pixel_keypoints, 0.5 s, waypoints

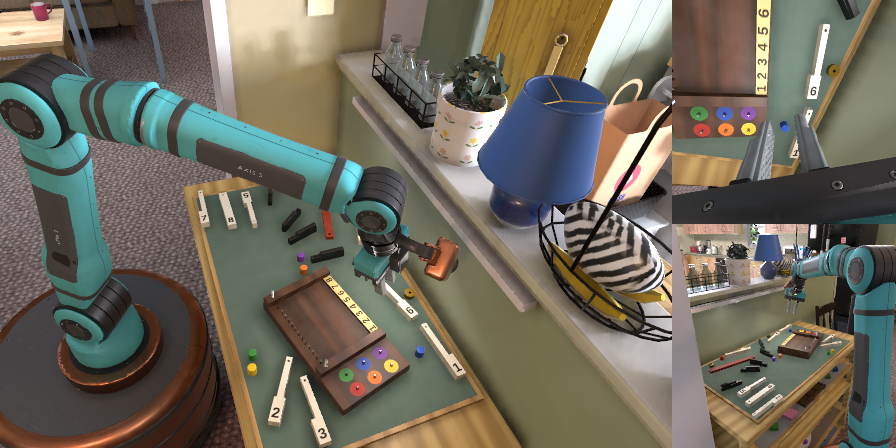R 93 111 891, 13 66 74, 57 -66 48, 23. Camera 863, 5 -73 -68

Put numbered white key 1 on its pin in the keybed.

R591602581586655583603639566
